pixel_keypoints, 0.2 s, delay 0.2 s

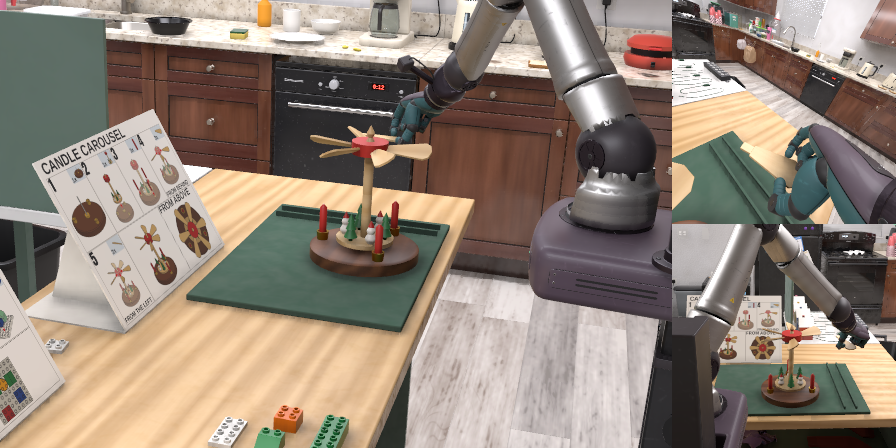R 121 -169 1983, -43 85 32, -16 -42 89, 19, tips 17 22 107, 17 69 108, 7 45 63, -10 42 56, -22 42 51. Base. Camera 689, 4 -94 -33

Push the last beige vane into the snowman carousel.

R605275461581358473575350464t500509496i502488495m500500500r500500501l501499501 B500500500
